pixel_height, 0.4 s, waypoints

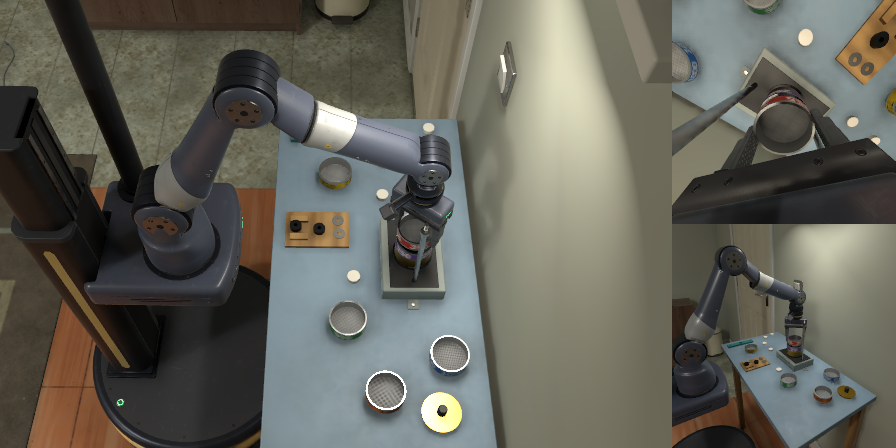R 170 1150 722, 0 100 0, -80 0 61, 75. Base. Camera 1284, 1 84 54, 100 -1 0

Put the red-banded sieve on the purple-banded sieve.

R415230130500500500492 B500500500
